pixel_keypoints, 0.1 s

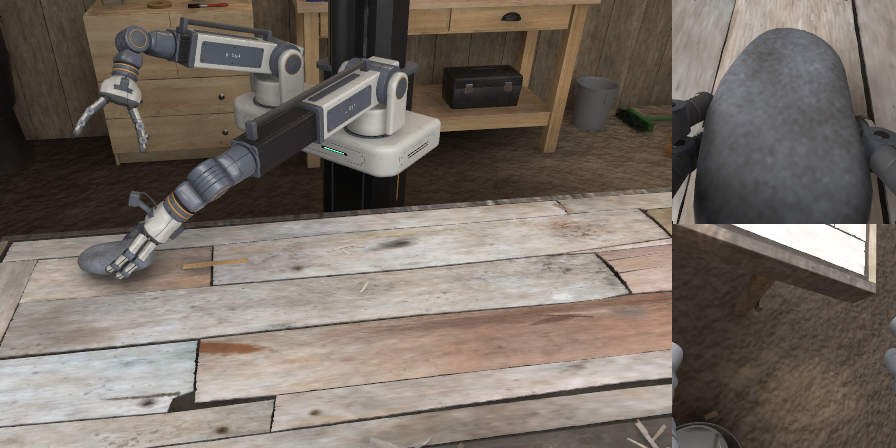R -532 -202 1391, -16 98 -12, -86 -20 -46, 126, tips 0 -75 146, 12 74 147, -12 74 147. L -432 65 1181, -77 61 19, -17 -48 86, 79, tips 0 48 146, 12 -49 147, -12 -48 147. Camera 746, 0 -84 -55

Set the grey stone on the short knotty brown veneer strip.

R286299500 L330501507291539501285573513t500475497i500522499m500519499
